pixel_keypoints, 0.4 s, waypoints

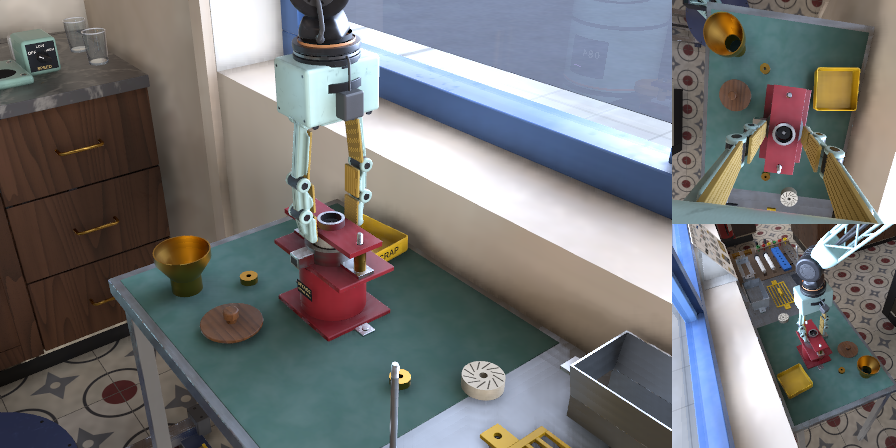R -7 -12 1065, 2 87 49, 81 -30 50, 70. Base. Camera 677, -2 -87 -49

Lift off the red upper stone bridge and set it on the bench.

R492375501475498506512477495 B500500500
